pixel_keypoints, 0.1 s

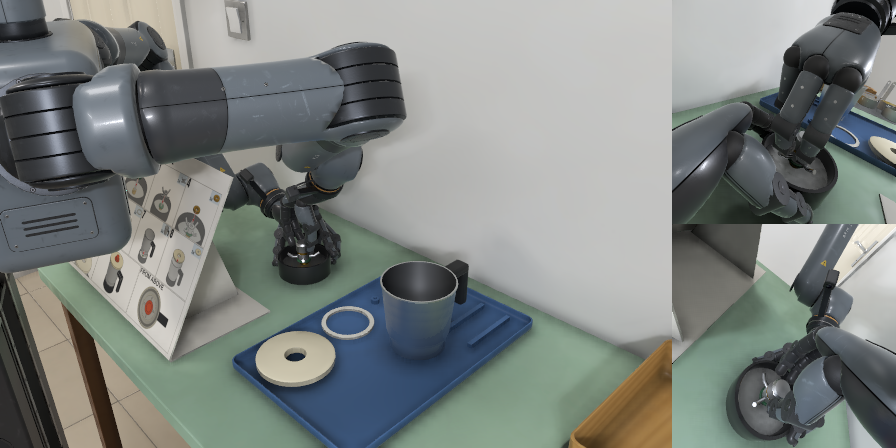R -63 33 1158, 4 89 45, -58 -34 74, 30, tips 17 23 123, 26 70 125, 6 69 123, -14 43 57. L -60 63 1189, 4 87 -49, -99 10 9, 92, tips 16 7 123, 29 -105 124, 6 -99 125, -13 -42 56. Base. Camera 618, -4 -89 -45

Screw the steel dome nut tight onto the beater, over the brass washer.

R462437500478532502455520498t500498500i500503500m500502501r500497507 L468471500444553499494547501t502473502i499511504m500509500r500500500 B500500500
